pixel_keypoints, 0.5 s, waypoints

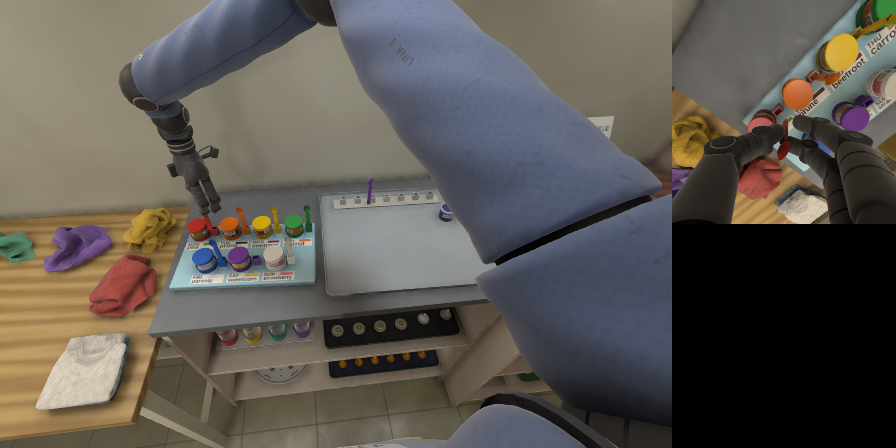R -378 -52 842, 0 74 67, 70 48 -53, 3, tips 0 -11 175, 15 20 178, -15 9 174. Base. Head -15 46. Camera 720, 0 -69 -72

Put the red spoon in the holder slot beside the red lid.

R356425505370471514372474521t500502499i500500500m500497498 B500500500
